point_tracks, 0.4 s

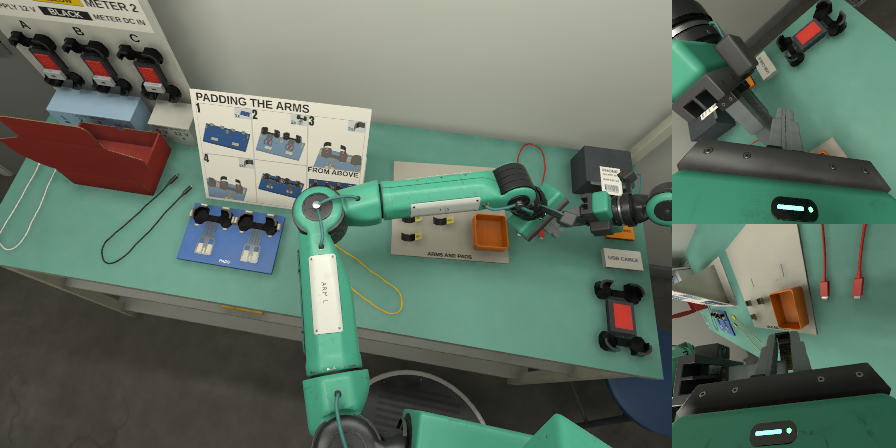R 493 -7 923, -68 15 72, 70 41 58, 17. L 483 16 896, 70 42 58, -63 74 23, 0. Base. Camera 996, -1 -39 -92
0: (614.1, 210.8, 0.837)
1: (548.8, 216.3, 0.912)
2: (555.3, 223.1, 0.934)
10: (530.7, 206.2, 0.827)
11: (550.5, 233.4, 0.899)
12: (557.3, 226.7, 0.894)
base: (0.000, 0.000, 0.000)

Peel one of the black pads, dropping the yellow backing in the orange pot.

0: (614.0, 210.7, 0.837)
1: (548.9, 216.4, 0.913)
2: (555.0, 222.9, 0.934)
10: (526.0, 209.2, 0.832)
11: (546.1, 236.1, 0.903)
12: (552.9, 229.4, 0.899)
